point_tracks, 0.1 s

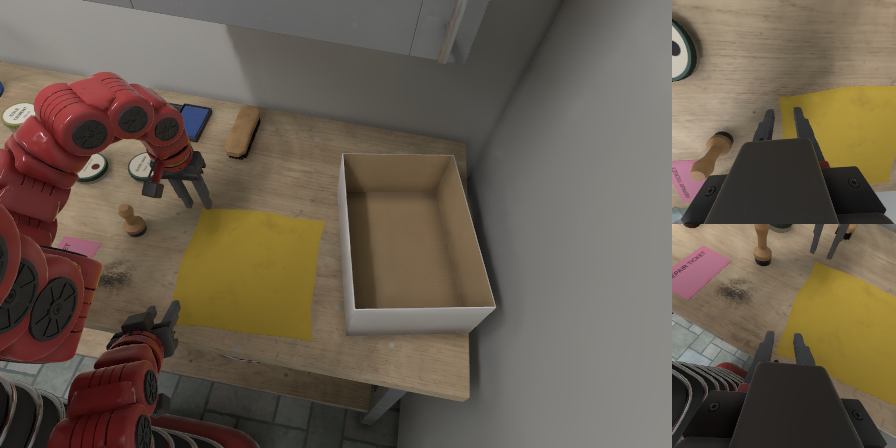R -294 147 688, -18 -21 96, 97 -21 13, 28. L -279 -44 816, 0 52 86, 100 7 -4, 28. Camera 1599, 7 -55 -83
0: (142.4, 344.3, 0.572)
1: (147.8, 312.6, 0.684)
2: (176.9, 305.9, 0.691)
10: (177.0, 163.2, 0.713)
11: (208.8, 202.2, 0.815)
12: (185.4, 200.7, 0.817)

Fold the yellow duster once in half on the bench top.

0: (143.7, 344.8, 0.577)
1: (148.6, 313.3, 0.689)
2: (177.7, 306.5, 0.695)
10: (178.3, 164.9, 0.718)
11: (209.7, 203.4, 0.820)
12: (186.5, 201.9, 0.822)
